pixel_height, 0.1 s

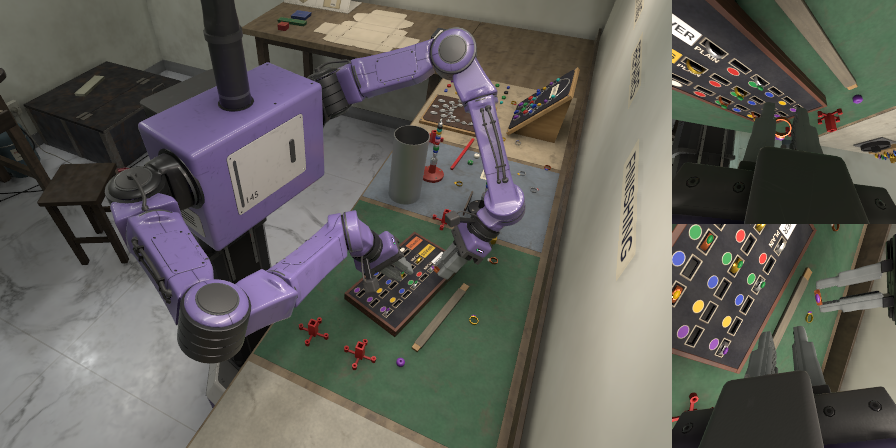R 142 786 640, 62 77 16, 77 -64 8, 20. L 248 816 670, -51 85 -15, 3 -15 -99, 20. Base. Camera 930, -1 70 71, 100 1 0

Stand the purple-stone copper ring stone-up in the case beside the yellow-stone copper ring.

R407271144495491488500 L425274121513478518480
